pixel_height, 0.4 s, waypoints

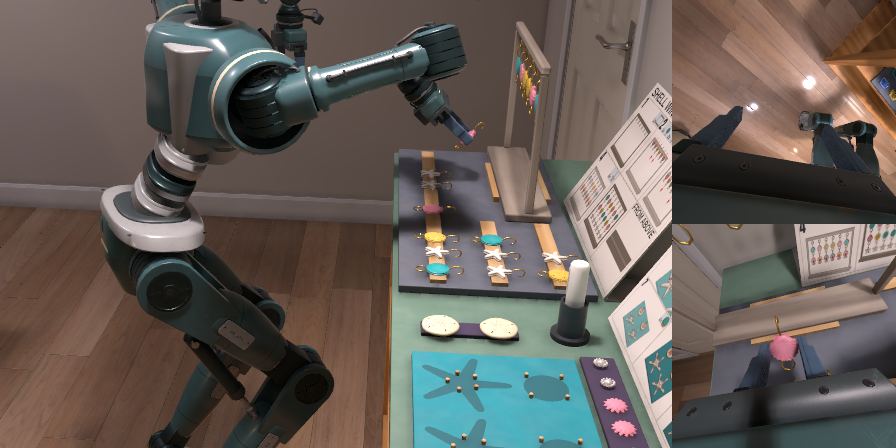R 287 601 1795, 73 68 -2, -5 2 -100, 38. L -103 592 2212, 0 100 0, 42 0 -91, 110. Base. Camera 722, 1 41 91, 100 -2 0

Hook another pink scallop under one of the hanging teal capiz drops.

R486104159496500443493 L289074130500500500500 B500500500
